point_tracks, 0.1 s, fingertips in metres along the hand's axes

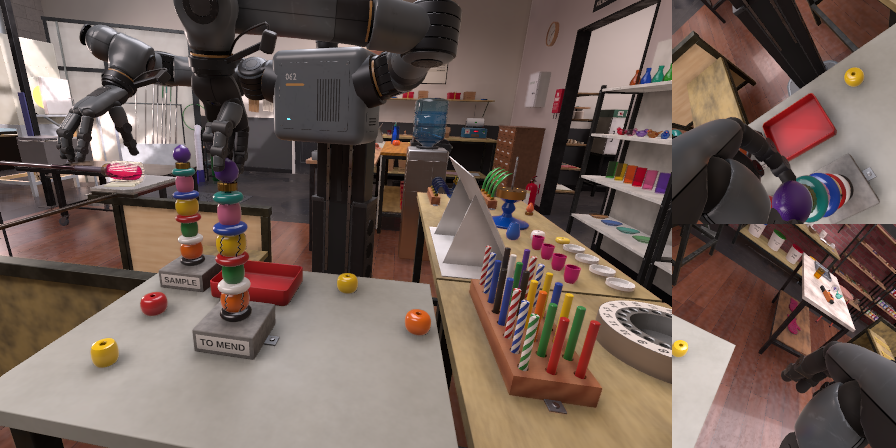R -474 -148 718, -3 95 31, -43 26 -86, 96, tips 17 -13 122, 29 106 123, 6 107 125, -18 107 121. L -175 -91 551, -10 99 -10, 0 -10 -100, 17, tips 15 -23 123, 26 -69 125, 6 -44 67, -13 -40 59. Camera 401, 3 -95 -31
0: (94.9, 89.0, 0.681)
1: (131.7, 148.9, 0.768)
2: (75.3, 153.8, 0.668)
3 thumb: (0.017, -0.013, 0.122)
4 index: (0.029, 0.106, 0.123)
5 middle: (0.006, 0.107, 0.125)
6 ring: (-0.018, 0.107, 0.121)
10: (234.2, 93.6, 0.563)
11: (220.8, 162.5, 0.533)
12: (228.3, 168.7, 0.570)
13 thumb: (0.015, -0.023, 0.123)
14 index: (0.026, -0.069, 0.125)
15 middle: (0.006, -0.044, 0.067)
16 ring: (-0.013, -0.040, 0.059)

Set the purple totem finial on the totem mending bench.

0: (94.5, 89.4, 0.681)
1: (131.4, 149.2, 0.768)
2: (74.9, 154.1, 0.668)
10: (217.3, 93.3, 0.560)
11: (223.9, 164.0, 0.539)
12: (221.7, 167.8, 0.559)
13 thumb: (0.019, -0.042, 0.118)
14 index: (0.024, -0.050, 0.119)
15 middle: (0.006, -0.044, 0.065)
16 ring: (-0.013, -0.041, 0.058)
